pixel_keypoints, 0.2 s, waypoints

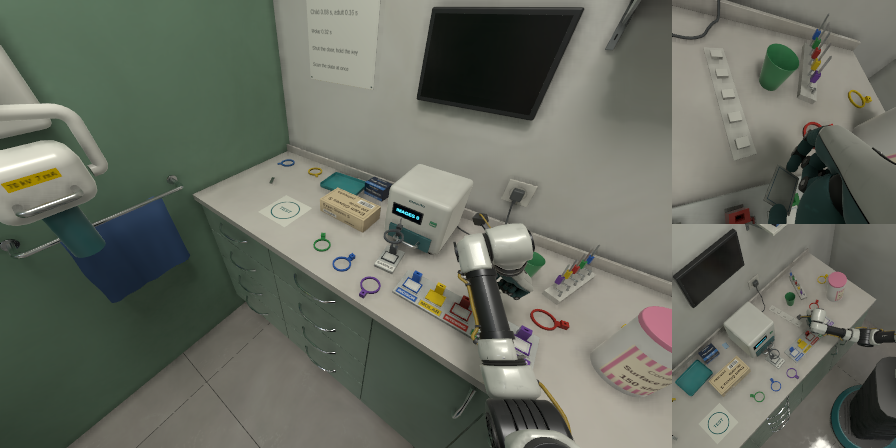R 398 171 692, -19 73 66, 96 1 27, 22, tips 17 21 107, 17 72 108, 7 45 67, -10 41 59, -22 40 54. Base. Camera 669, 0 -77 -64

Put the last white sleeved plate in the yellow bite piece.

R674554507641597512650597503t500503499i501496499m500500500r500500500l501500501
